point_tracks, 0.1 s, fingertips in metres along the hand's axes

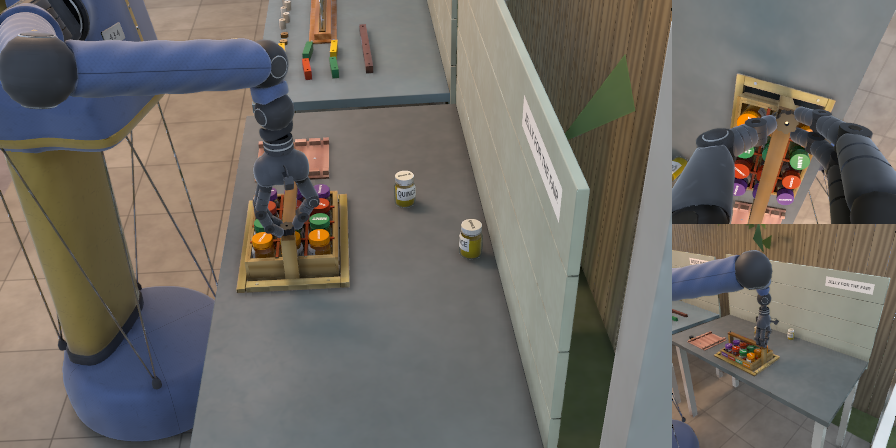R -101 -3 1802, 7 82 57, -98 17 -13, 19, tips 0 -20 176, 15 22 178, -15 20 178. Base. Camera 1185, -6 -82 -58
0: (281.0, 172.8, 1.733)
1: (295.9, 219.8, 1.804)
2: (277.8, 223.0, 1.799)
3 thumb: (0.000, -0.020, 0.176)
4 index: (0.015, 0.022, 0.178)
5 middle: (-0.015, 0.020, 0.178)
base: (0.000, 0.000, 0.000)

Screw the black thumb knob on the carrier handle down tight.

0: (281.3, 173.2, 1.730)
1: (292.7, 222.2, 1.797)
2: (281.6, 221.4, 1.802)
3 thumb: (0.000, -0.001, 0.168)
4 index: (0.015, 0.006, 0.172)
5 middle: (-0.015, 0.006, 0.173)
